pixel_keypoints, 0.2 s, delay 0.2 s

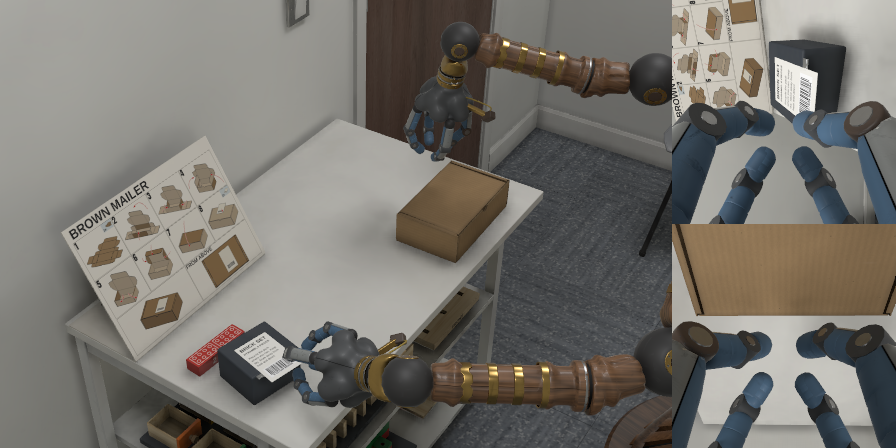R 221 -177 2327, -14 73 67, -97 3 -23, 37, tips 0 -28 178, 28 0 179, 0 28 178, -28 0 179. L -55 245 1828, -59 -1 80, 75 35 56, 30, tips 0 25 179, 25 0 179, 0 -25 179, -25 0 179. Base. Camera 1445, -1 -80 -60

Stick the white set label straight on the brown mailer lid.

R606333506608395507581396506t500500500i500500500m500500500r500500500 L508729508478720506460711508t500500500i500500500m500500500r500500500 B500500500
